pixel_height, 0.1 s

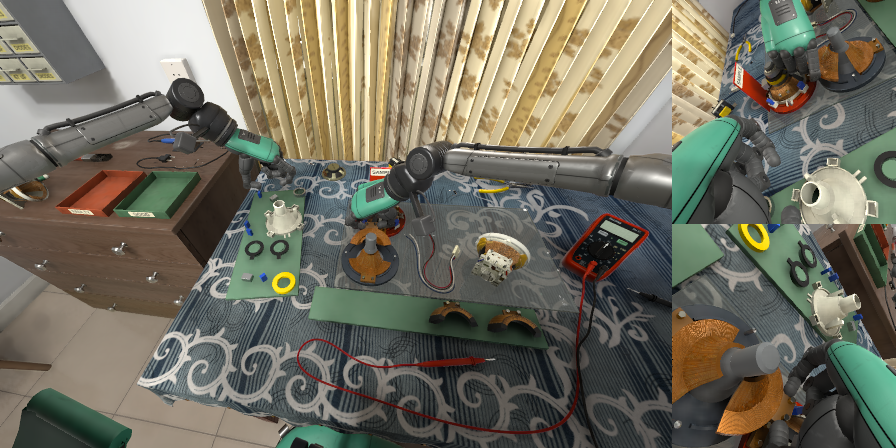R 54 429 384, 13 96 27, -99 11 10, 13, tips 17 27 107, 18 67 110, 6 45 63, -10 43 56, -22 42 51. L -168 353 447, 0 100 0, -99 0 -10, 24, tips 17 -20 107, 17 -74 108, 6 -43 74, -10 -40 66, -21 -39 59. Base. Head 18 36. Camera 473, -5 73 68, 100 6 0

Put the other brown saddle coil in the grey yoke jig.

R371226042500501500487t503526483i505473482m500500500r500500500l500500500 L271187120t500500500i500500500m500500499r500500500l500500499 B500500500
